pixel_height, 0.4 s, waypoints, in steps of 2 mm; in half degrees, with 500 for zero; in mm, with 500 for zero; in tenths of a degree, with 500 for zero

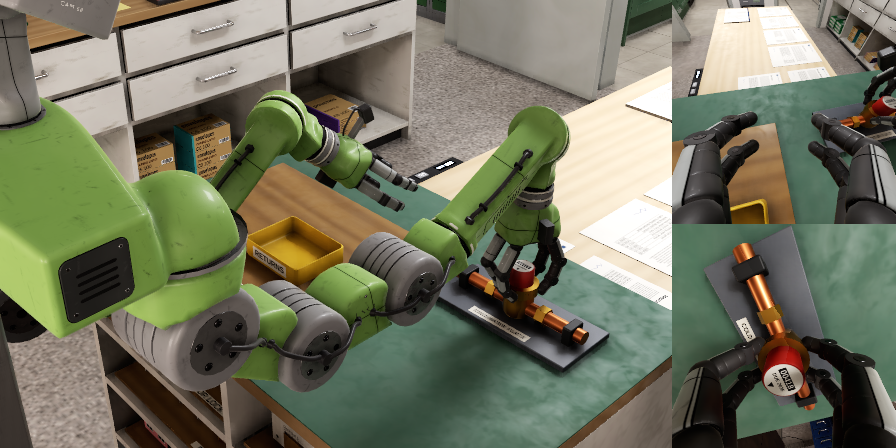R 281 802 1128, 0 100 -1, 92 0 39, 38, tips 19 -27 145, 18 27 145, -18 25 145, -18 -26 146. L 86 709 1278, 70 62 37, 47 0 -88, 60, tips 18 38 147, 18 -38 147, -18 -38 147, -18 38 147. Base. Camera 1727, 0 52 85, 100 1 0

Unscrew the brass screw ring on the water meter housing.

R519282463500388500485t499524491i500458479m500460480r500542479 L390184509500500500501t500500500i500500500m500500500r500500500 B500500500
